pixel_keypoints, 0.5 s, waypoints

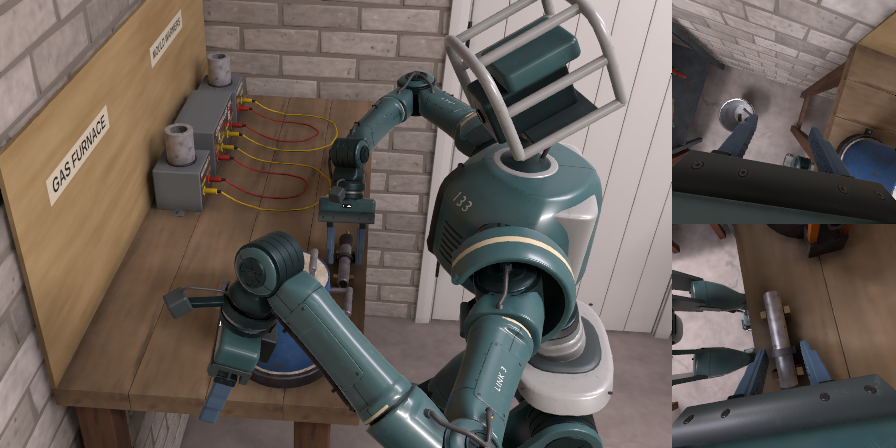R 18 68 1468, -4 99 11, -100 -5 4, 45. L -154 206 921, -38 78 50, -2 -54 84, 71. Base. Camera 887, 3 -83 -55

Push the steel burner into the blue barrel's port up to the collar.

R511460501515550501501549500 L408641500 B500500500
